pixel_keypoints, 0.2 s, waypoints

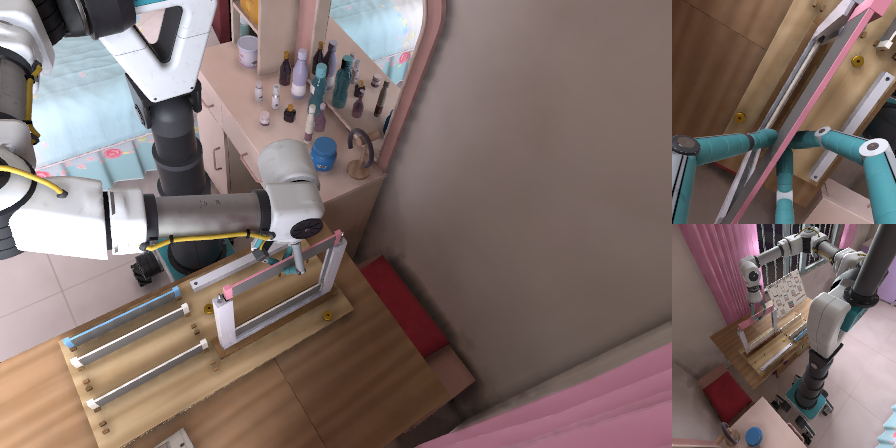R -104 79 916, -12 53 84, -55 -73 39, 6, tips 0 -12 200, 7 5 198, -6 4 199. Base. Camera 1109, 15 -54 -83

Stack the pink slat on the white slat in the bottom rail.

R448515506448567506444555503t500515495i497490497m502490498 B500500500
